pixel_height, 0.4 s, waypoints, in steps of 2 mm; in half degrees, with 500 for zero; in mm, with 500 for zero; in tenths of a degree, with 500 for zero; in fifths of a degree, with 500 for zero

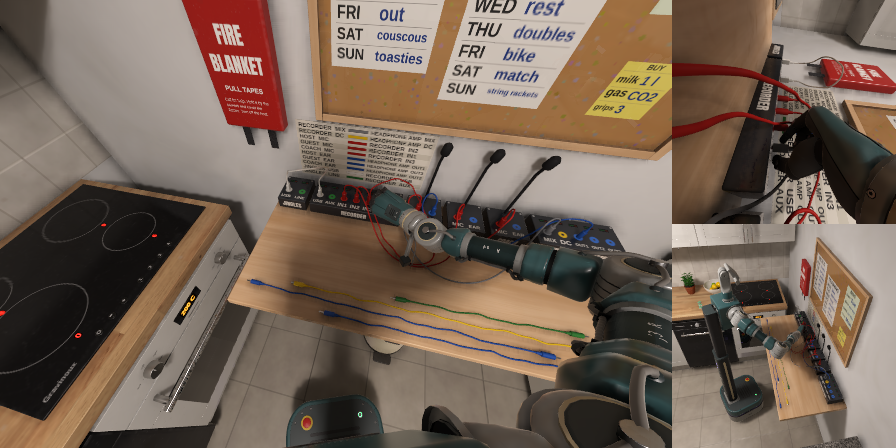R 142 552 526, 9 47 88, -94 -25 23, 11, tips 15 29 124, 16 65 126, 6 44 72, -10 41 65, -22 39 59. Base. Head -7 52. Camera 1537, 0 78 62, 100 0 0

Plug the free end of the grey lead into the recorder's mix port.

R380199496474496477501t500500500i499499500m500500501r500499500l500500500 B500500500
